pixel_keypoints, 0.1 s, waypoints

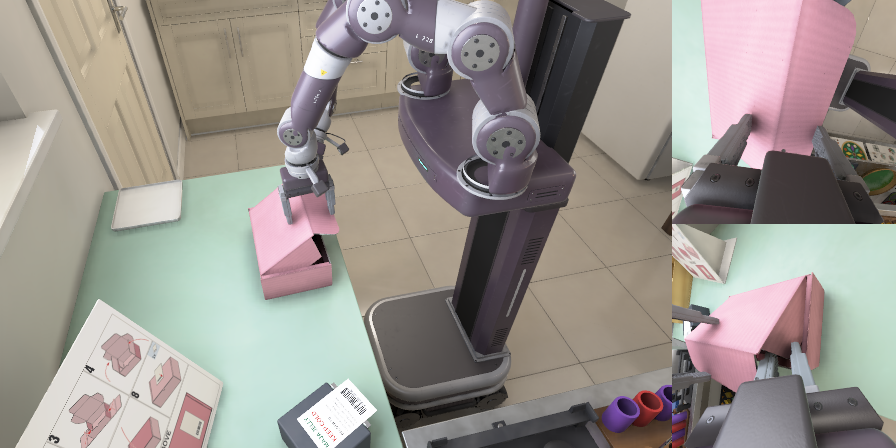R -97 -92 1150, -27 96 2, -44 -14 89, 22. L -59 -27 1023, 7 71 70, 96 -23 13, 88. Base. Camera 833, -3 -73 -68

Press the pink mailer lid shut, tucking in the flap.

R474376500464444500459442500 L467418500 B500500499
